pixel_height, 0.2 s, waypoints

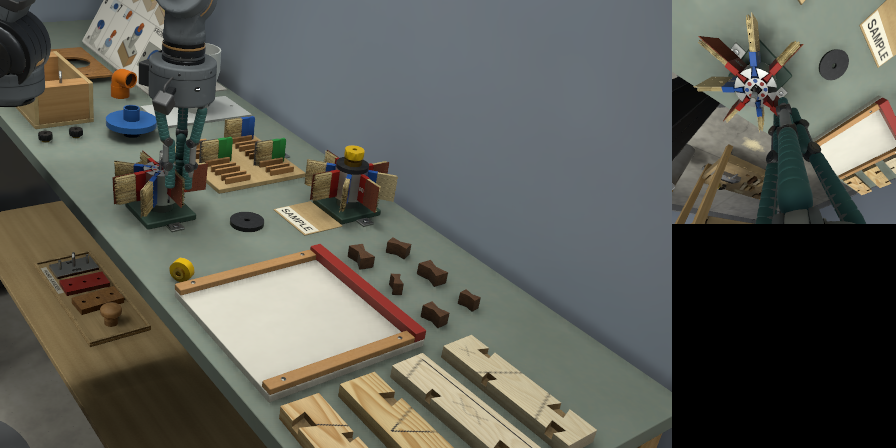R -182 595 1206, 0 100 -1, 83 0 56, 14. Base. Camera 685, 6 47 88, 99 -12 0

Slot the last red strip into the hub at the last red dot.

R178186075500500500494 B500500500
